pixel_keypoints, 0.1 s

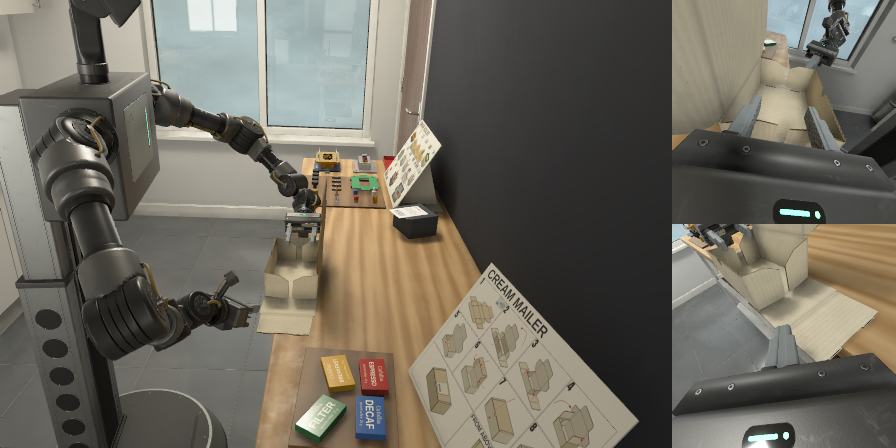R -202 206 1245, 50 10 86, 82 26 -51, 0. L -106 52 1495, -4 58 -81, -100 -3 3, 61. Base. Camera 746, 4 -91 -41

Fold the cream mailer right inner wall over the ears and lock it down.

R372633497407627493415634488 L466496505448530506478532506 B500500500
